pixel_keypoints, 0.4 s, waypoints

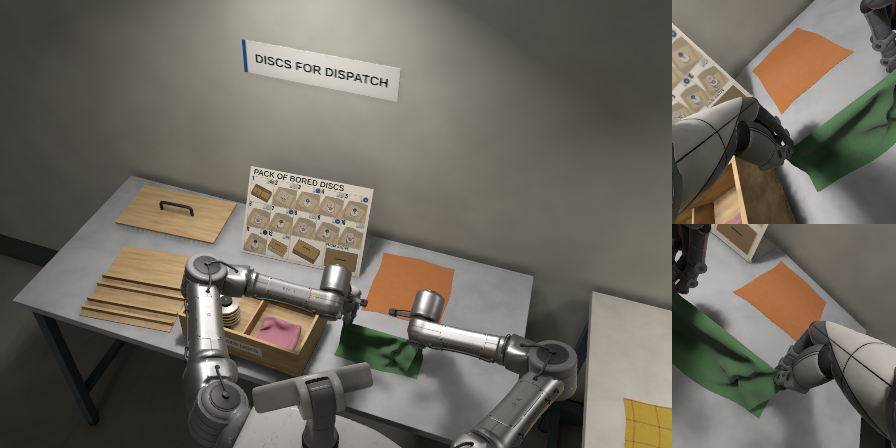R 227 334 1781, -8 86 50, 24 -47 85, 0, tips 17 44 135, 22 58 137, 6 55 136, -11 52 132. L 34 282 1828, -11 85 51, -39 43 -81, 0, tips 18 -49 132, 24 -62 136, 6 -57 134, -11 -55 132. Base. Camera 1539, 2 -73 -68

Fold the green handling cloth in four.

R586618521578672517579667517t503530486i499480492m500490495r500500500 L519589521511642518514636518t502480490i498517494m500505498r500499500 B500500500
